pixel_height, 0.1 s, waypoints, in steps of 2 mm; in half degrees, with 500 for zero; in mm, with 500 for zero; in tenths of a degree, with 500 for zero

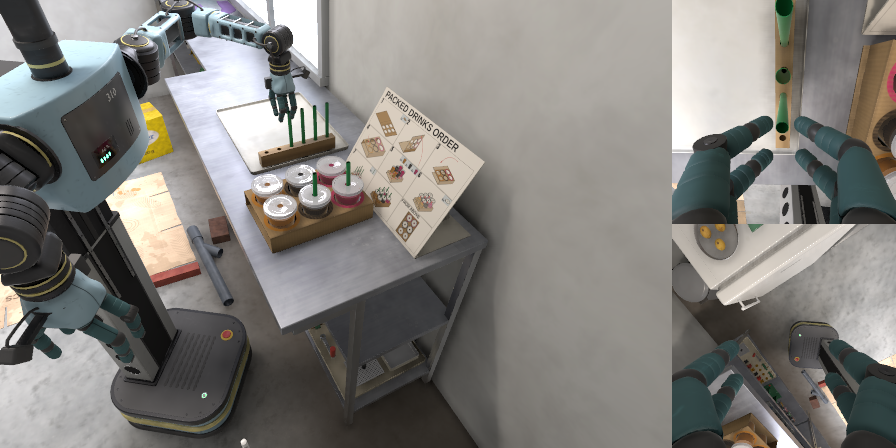R -328 510 284, 0 100 0, -100 0 5, 84, tips 18 -50 132, 19 50 131, -19 50 131, -19 -50 131. L -155 634 1134, -1 100 0, 46 1 -89, 19, tips 18 17 131, 19 -18 131, -19 -19 131, -19 20 131. Base. Camera 1698, 1 70 71, 100 -1 0

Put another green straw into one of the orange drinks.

R094340594501500500499i500500500m500500500r500500500 L283114529500500500490t500494500i500506500m500505500r500494500 B500500500
